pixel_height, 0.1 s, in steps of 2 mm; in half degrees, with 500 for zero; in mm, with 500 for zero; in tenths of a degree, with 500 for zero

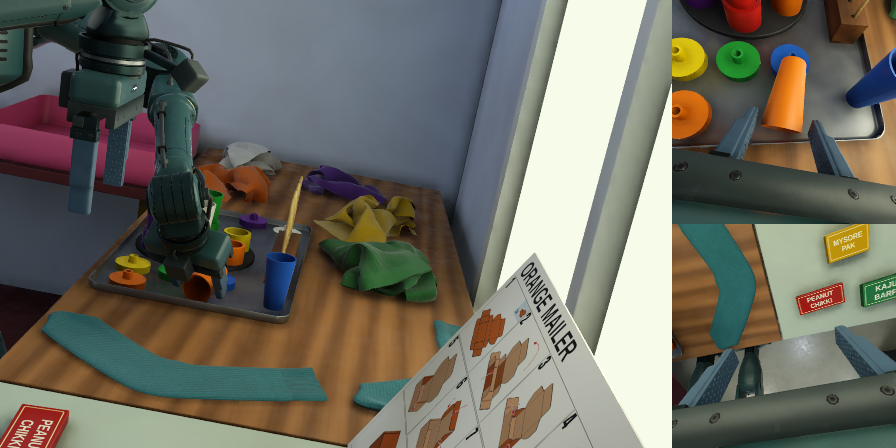R -200 259 908, 0 100 0, -4 0 -100, 110. L -116 476 1257, 16 76 63, 96 1 -26, 58. Base. Camera 1292, 5 27 96, 98 -18 0

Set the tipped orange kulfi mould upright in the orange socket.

L199285405 B500500500
